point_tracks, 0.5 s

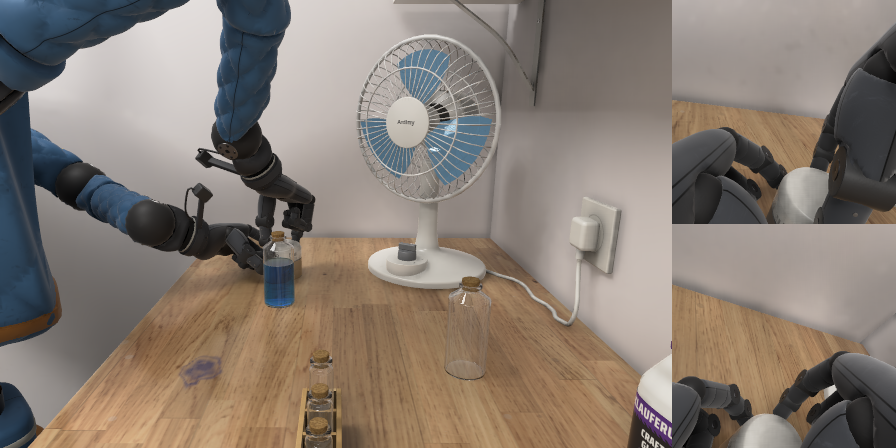R -86 33 849, 1 96 27, 64 -22 74, 37, tips 16 8 124, 26 79 125, 6 45 63, -14 43 56. L -107 69 864, 82 57 7, -10 25 -96, 37, tips 16 -9 124, 26 -79 125, 6 -45 63, -14 -42 56. Camera 1210, 0 -97 -24
0: (282.0, 173.5, 0.817)
1: (272.9, 246.5, 0.828)
2: (296.7, 238.3, 0.871)
3: (0.016, 0.008, 0.124)
4: (0.026, 0.079, 0.125)
5: (0.006, 0.045, 0.063)
6: (-0.014, 0.043, 0.056)
10: (217.1, 223.4, 0.856)
11: (270.5, 268.0, 0.837)
12: (277.4, 257.3, 0.892)
13: (0.016, -0.009, 0.124)
14: (0.026, -0.079, 0.125)
15: (0.006, -0.045, 0.063)
16: (-0.014, -0.042, 0.056)

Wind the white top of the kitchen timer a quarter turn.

0: (281.0, 173.8, 0.817)
1: (272.5, 244.8, 0.838)
2: (295.3, 241.0, 0.858)
3: (0.019, 0.024, 0.123)
4: (0.026, 0.063, 0.122)
6: (-0.013, 0.043, 0.056)
10: (217.3, 223.6, 0.856)
11: (271.6, 266.7, 0.845)
12: (276.7, 258.8, 0.885)
13: (0.019, -0.025, 0.122)
14: (0.025, -0.064, 0.123)
16: (-0.013, -0.042, 0.056)
